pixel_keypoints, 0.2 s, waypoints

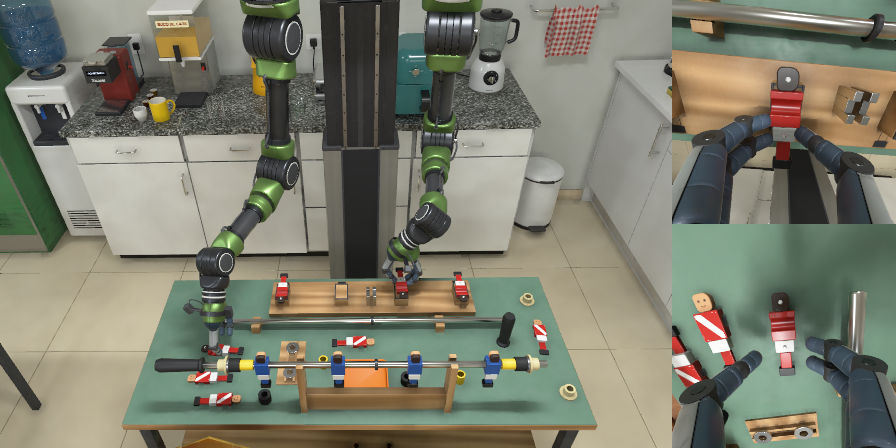R -308 315 1421, 3 79 62, 11 -62 78, 47, tips 0 -33 145, 12 31 146, -12 31 146. L 191 160 1535, 3 76 65, -100 1 4, 23, tips 0 20 145, 12 -22 146, -12 -18 146. Base. Camera 2022, -3 -78 -62

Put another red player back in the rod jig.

R379627500t500500500i500500500m500500500 L565540505558584505568584504t500492498i500508497m500506498 B500500500
